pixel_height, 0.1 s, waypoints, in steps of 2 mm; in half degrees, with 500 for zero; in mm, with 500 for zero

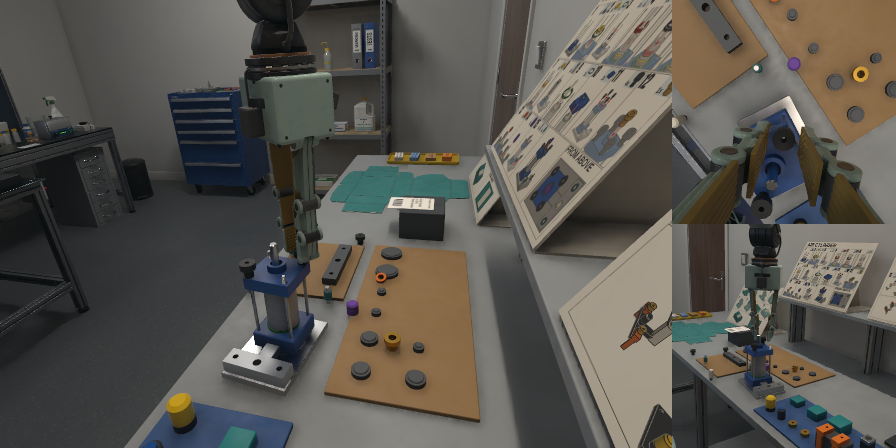R -70 265 524, 0 100 0, 54 0 -84, 34. Camera 1248, -2 42 91, 100 5 0

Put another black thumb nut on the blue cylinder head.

R300240491501499500497
